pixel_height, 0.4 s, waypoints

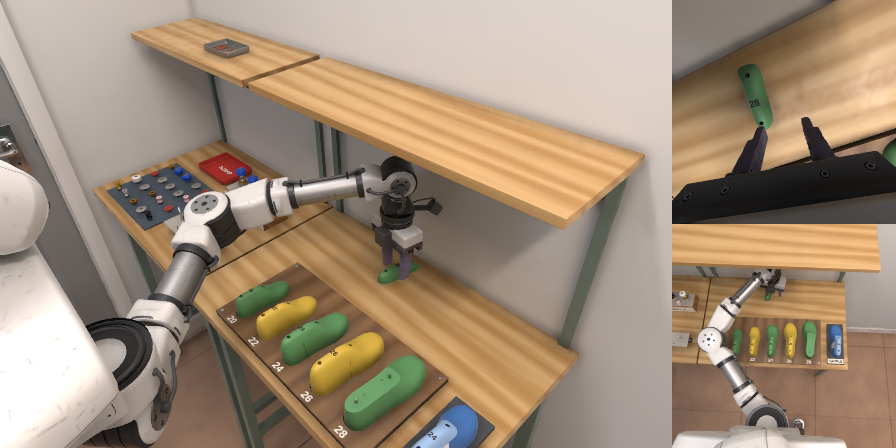R 89 700 788, 0 100 -1, 52 0 -85, 48. Base. Camera 765, -3 59 81, 100 6 0

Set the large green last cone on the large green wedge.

R398255051501501500500 B500500500
